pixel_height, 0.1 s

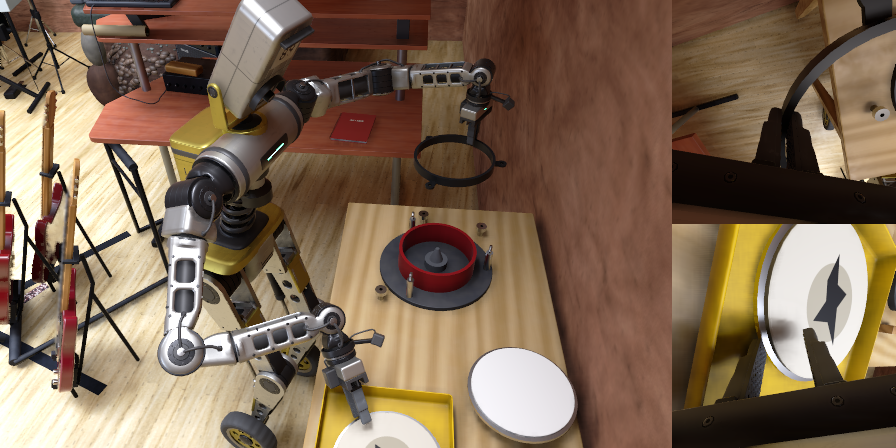R 18 1024 576, 30 75 -58, 34 -66 -67, 39. L 373 871 1359, 0 100 0, -61 0 -79, 7. Base. Camera 1060, -2 66 75, 100 3 0

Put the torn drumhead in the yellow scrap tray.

R358407047 L471138190499500500493 B500500500
